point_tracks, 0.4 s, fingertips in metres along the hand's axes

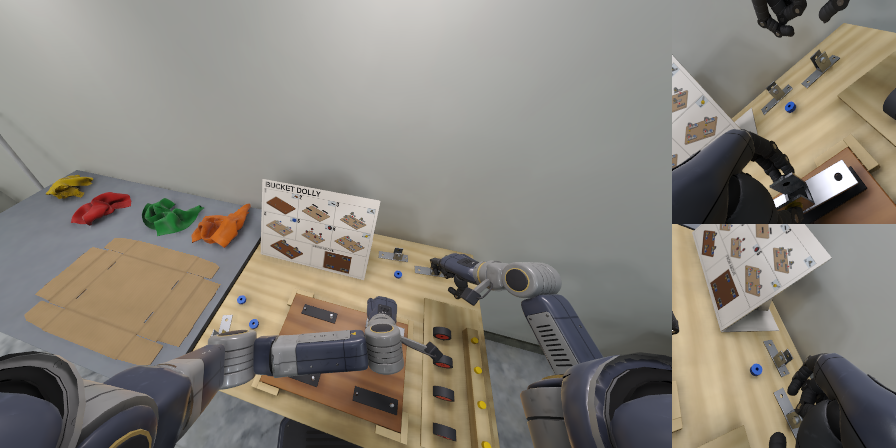R 307 170 646, -1 66 75, -42 -68 60, 26, tips 16 18 107, 16 75 107, 7 44 74, -10 40 66, -21 39 59. L 134 281 641, 0 64 76, -28 73 -62, 29, tips 15 -24 124, 24 -69 126, 6 -68 125, -10 -42 56, -22 -42 51. Base. Head 0 49. Camera 758, 0 -66 -75
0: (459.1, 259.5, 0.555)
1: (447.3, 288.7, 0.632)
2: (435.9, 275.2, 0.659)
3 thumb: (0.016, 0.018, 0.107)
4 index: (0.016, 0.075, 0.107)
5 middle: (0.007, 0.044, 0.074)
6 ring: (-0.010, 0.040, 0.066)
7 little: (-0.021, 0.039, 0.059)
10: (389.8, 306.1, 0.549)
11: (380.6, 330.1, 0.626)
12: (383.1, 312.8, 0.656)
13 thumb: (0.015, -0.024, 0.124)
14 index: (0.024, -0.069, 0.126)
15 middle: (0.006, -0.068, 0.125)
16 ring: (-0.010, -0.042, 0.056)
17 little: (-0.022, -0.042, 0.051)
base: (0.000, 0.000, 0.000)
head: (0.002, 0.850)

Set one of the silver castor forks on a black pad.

0: (458.8, 259.4, 0.555)
1: (447.1, 288.7, 0.632)
2: (435.7, 275.1, 0.659)
10: (389.9, 307.4, 0.553)
11: (381.3, 328.5, 0.634)
12: (383.1, 316.3, 0.655)
13 thumb: (0.017, -0.045, 0.118)
14 index: (0.022, -0.058, 0.122)
15 middle: (0.006, -0.059, 0.122)
17 little: (-0.021, -0.042, 0.051)
head: (0.000, 0.849)
